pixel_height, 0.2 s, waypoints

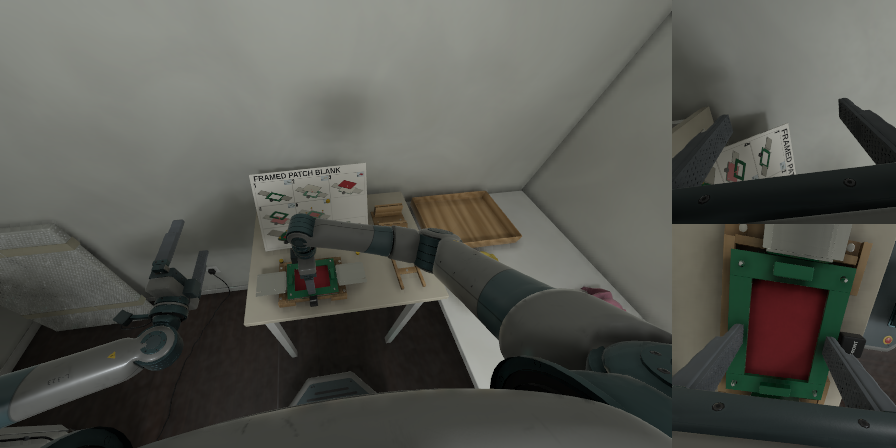R -87 724 358, 0 100 0, 15 0 -99, 96. L -386 505 353, -15 0 99, 0 -100 0, 128. Base. Head -8 51. Camera 857, 0 78 63, 100 0 0

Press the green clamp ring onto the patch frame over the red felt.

R310278117500500500500 L191240351500500500500 B500500500
